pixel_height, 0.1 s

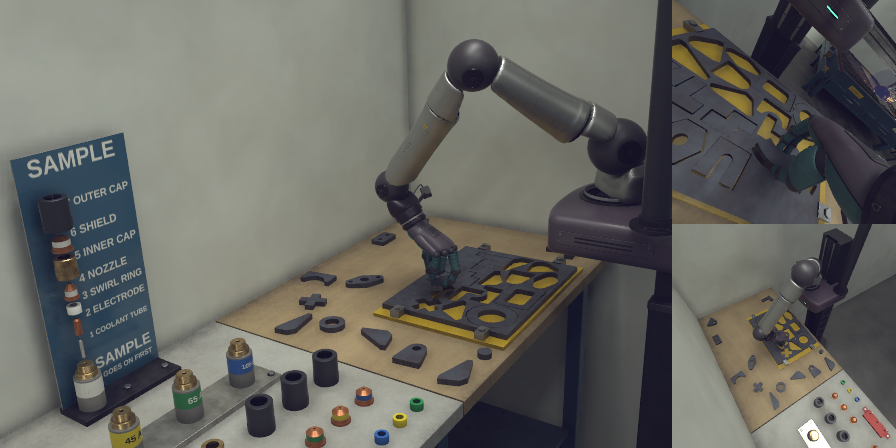R 197 671 1520, 0 100 1, 79 1 -61, 21, tips 15 29 124, 23 64 126, 7 65 125, -10 43 56, -22 42 51. Base. Camera 723, -2 33 94, 100 6 0

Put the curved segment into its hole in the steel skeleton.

R440281046500492500485t504532486i498481493m499484493r500500500l501500500 B500500500
